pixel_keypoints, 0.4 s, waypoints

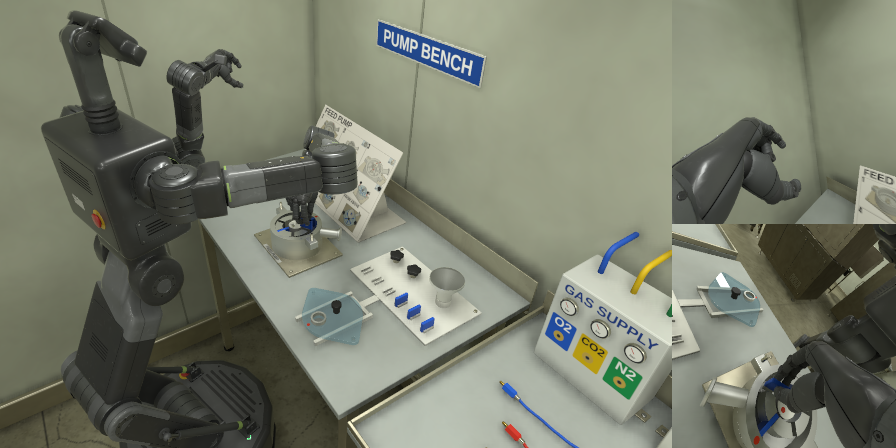R -84 -14 1361, 0 81 59, -47 52 -72, 3, tips 15 38 124, 23 56 125, 7 56 125, -10 43 55, -22 41 50. L -288 -442 1421, 52 19 83, 14 94 -30, 34, tips 15 -13 124, 15 -81 126, 6 -43 74, -10 -41 66, -21 -39 60. Base. Camera 910, 0 -81 -59

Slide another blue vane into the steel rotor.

R468442505472494502469497507t502515494i499492497m499493497r500500500l500500500 L373247500403286501402267499t500500500m500500500r500500499l500500500 B500500500
